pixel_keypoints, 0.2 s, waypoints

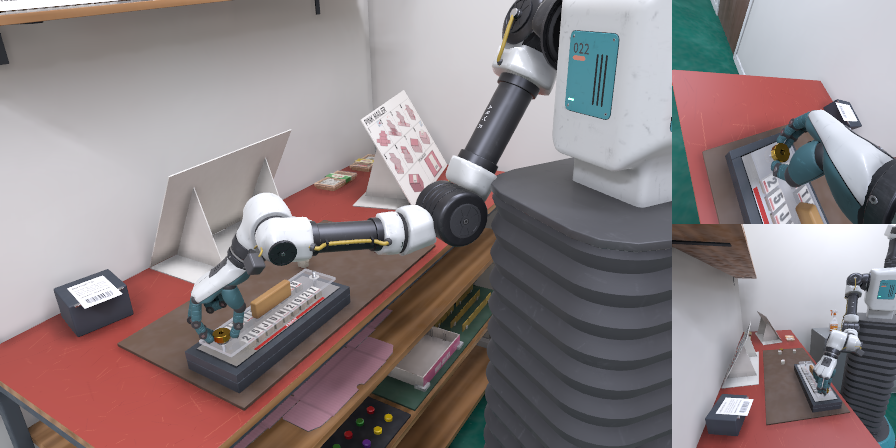R -197 187 980, 8 91 40, -99 10 -3, 26, tips 15 26 124, 23 67 125, 7 68 125, -9 41 57, -22 41 52. Base. Camera 637, -7 -91 -40

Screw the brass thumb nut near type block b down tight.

R374569500397654508375666492t500500500i500499500m500499500r500500500l500500500 B500500500
